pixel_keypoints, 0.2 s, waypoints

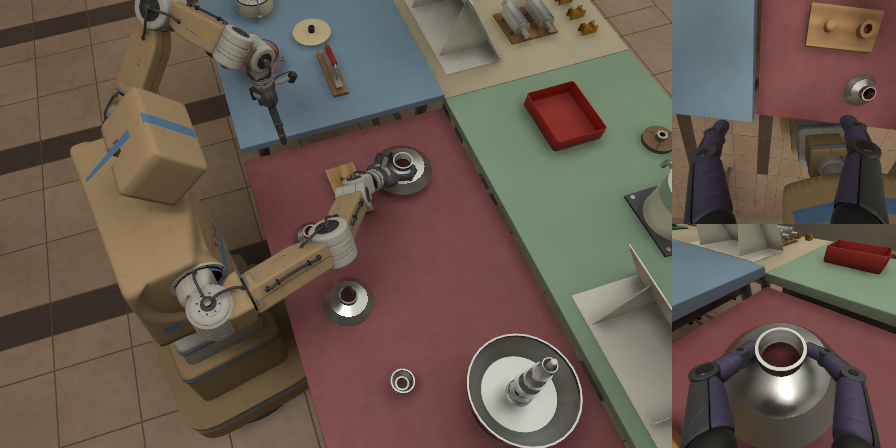R 194 -178 1614, 60 -38 70, 76 55 -34, 50, tips 0 -37 146, 0 29 146. L -170 -276 1480, 5 48 87, 45 77 -45, 126, tips 0 75 146, 0 -74 147. Base. Camera 2153, -3 -49 -87

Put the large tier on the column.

R544429492560402491575416494t500525493i500464487 L428297500446372500425316500 B500500500
